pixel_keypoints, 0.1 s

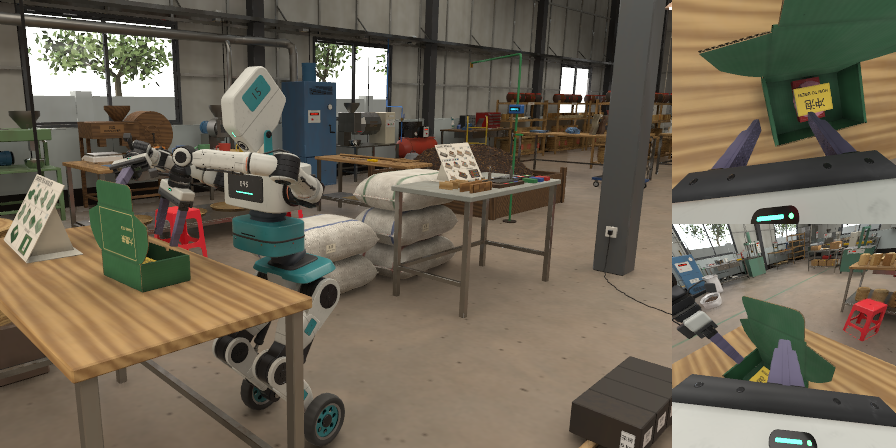R -710 -119 1831, 0 58 -81, -96 22 16, 0. L -523 39 1733, -28 93 23, -68 -36 64, 88. Base. Camera 556, 0 -98 -21

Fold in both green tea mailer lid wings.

R294412485287428477278429476 L352464481336509477346525492 B500500500
